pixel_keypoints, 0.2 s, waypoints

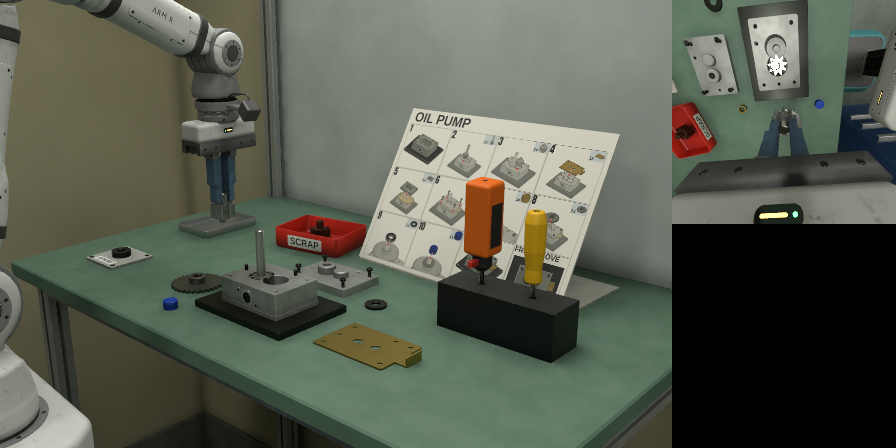R -182 -48 1278, 1 96 29, -69 22 -69, 13. Camera 491, -2 -96 -29

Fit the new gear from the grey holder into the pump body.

R405338470414451467404455474
